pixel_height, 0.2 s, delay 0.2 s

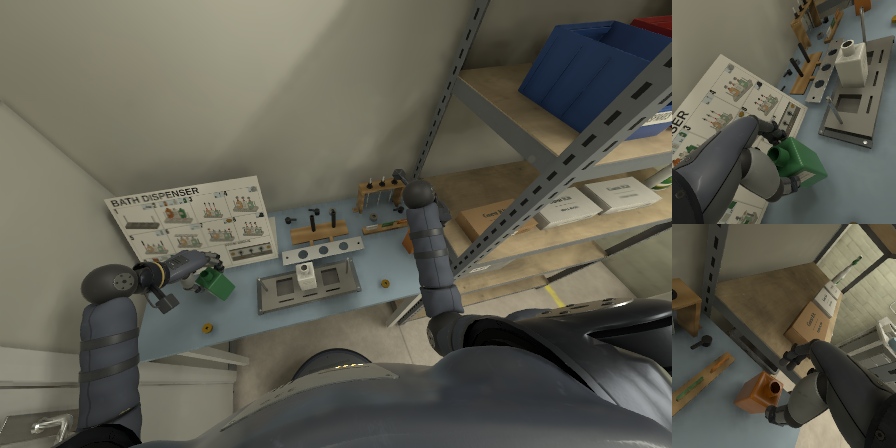R 283 587 416, 0 100 0, 91 0 41, 62, tips 15 9 125, 24 85 126, 7 85 126, -10 40 66, -21 39 59. L -348 590 232, 0 100 0, -44 0 -90, 46, tips 15 -17 124, 24 -78 125, 7 -78 125, -10 -41 57, -22 -41 52. Base. Camera 739, 0 82 57, 100 0 0

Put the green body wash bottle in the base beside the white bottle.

R423222152500500500499t500500500i500500500m500500500r500500500l500500500 L199261245499485500485t503465490i498518497m499518495r499498499l500499499
